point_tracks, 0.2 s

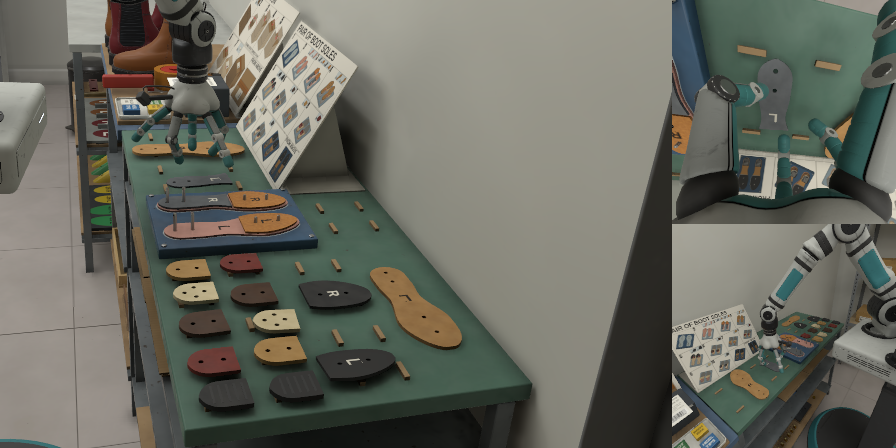R -292 -148 1631, -8 90 43, 45 -35 82, 68, tips 0 -42 146, 113 -37 129, 25 34 146, -24 33 146, -113 -37 129. Base. Camera 641, 8 -90 -42
0: (191.4, 93.2, 1.580)
1: (178.2, 156.5, 1.595)
2: (203.9, 144.6, 1.667)
3: (0.000, -0.042, 0.146)
4: (0.113, -0.037, 0.129)
5: (0.025, 0.034, 0.146)
6: (-0.024, 0.033, 0.146)
7: (-0.113, -0.037, 0.129)
base: (0.000, 0.000, 0.000)

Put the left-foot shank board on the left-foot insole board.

0: (190.8, 93.3, 1.574)
1: (183.7, 158.1, 1.586)
2: (196.9, 143.8, 1.665)
6: (-0.025, 0.033, 0.146)
7: (-0.112, -0.036, 0.130)
